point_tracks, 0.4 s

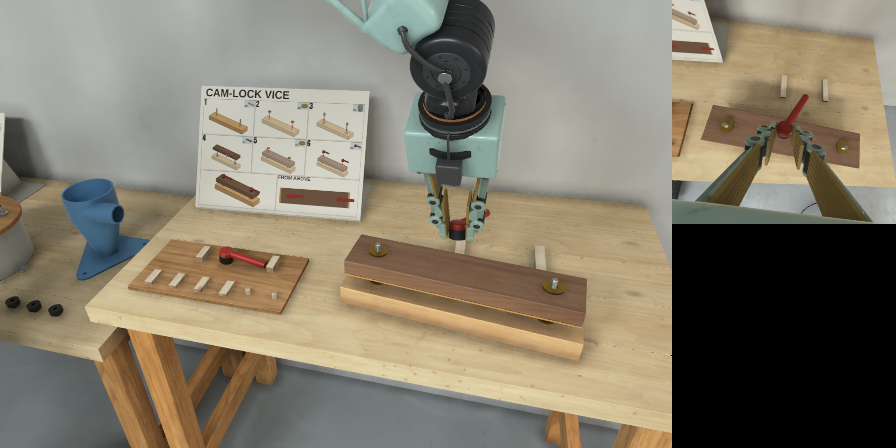R 199 -1 851, 20 58 79, 94 12 -33, 29. Camera 1490, -4 -84 -55
0: (455.3, 174.4, 0.757)
1: (441.6, 220.9, 0.859)
2: (471.8, 224.4, 0.843)

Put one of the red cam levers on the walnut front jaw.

0: (517.5, 193.1, 0.731)
1: (518.7, 229.9, 0.833)
2: (541.8, 239.0, 0.808)
